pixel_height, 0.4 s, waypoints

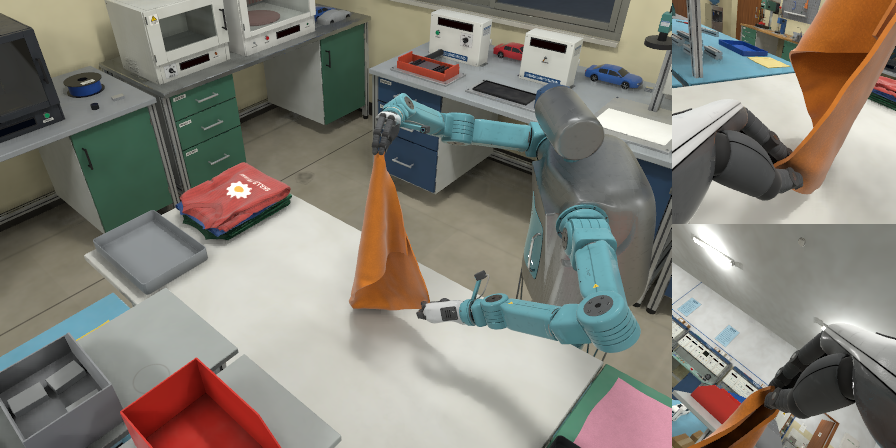R 78 672 1179, -31 50 -81, -18 -87 -46, 0, tips 16 40 125, 20 54 125, 5 55 126. L 194 1081 1058, -24 59 77, 95 0 30, 0, tips 14 -37 125, 21 -48 125, 4 -47 125. Base. Camera 1204, -3 60 80, 100 4 0

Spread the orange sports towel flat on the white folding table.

R386152507504476499500t504533483i499479490m500487493 L439314142485503495500t505467484i497521490m502510494 B500500500
